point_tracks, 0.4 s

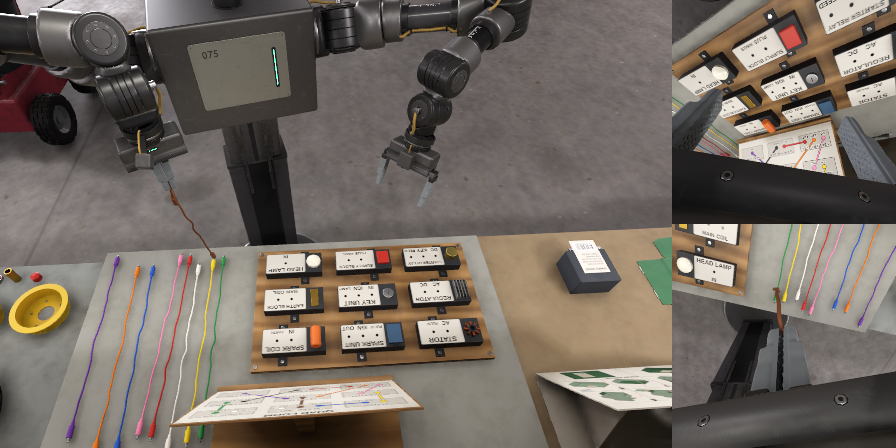R -339 -84 819, 0 61 79, -87 39 -31, 2. L 159 -83 995, -21 79 57, 79 49 -37, 110. Base. Camera 1032, 0 -62 -79
0: (145.7, 135.1, 0.724)
1: (172.9, 179.6, 0.822)
2: (162.0, 183.6, 0.815)
10: (415.4, 145.3, 0.926)
11: (422.5, 201.6, 0.971)
12: (377.5, 177.6, 1.019)
base: (0.000, 0.000, 0.000)

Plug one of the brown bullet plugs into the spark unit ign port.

0: (146.9, 134.5, 0.723)
1: (173.4, 179.3, 0.821)
2: (163.3, 183.0, 0.815)
10: (415.9, 145.1, 0.927)
11: (422.8, 201.3, 0.971)
12: (377.9, 177.4, 1.020)
base: (0.000, 0.000, -0.025)
